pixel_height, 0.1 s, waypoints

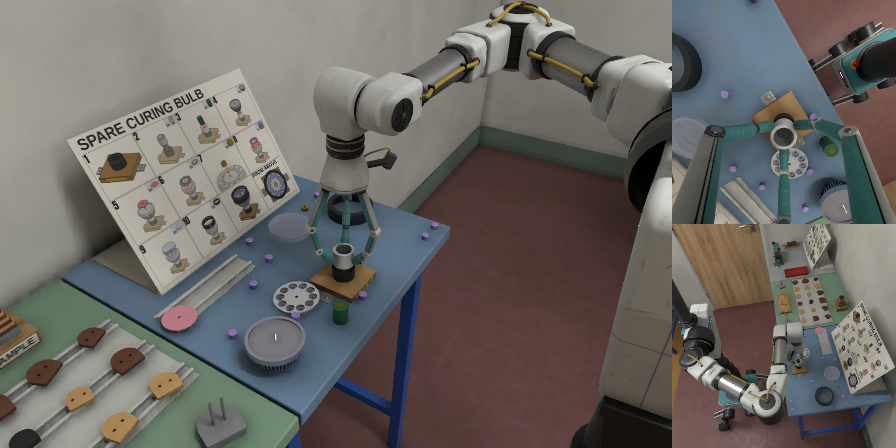R 15 581 740, 0 100 0, -10 0 -100, 33, tips 0 -23 199, 20 11 199, -20 12 199. Base. Camera 644, 0 57 82, 100 0 0

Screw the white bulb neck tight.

R343253063500595500485t500508498i492496498m509494497 B500500500
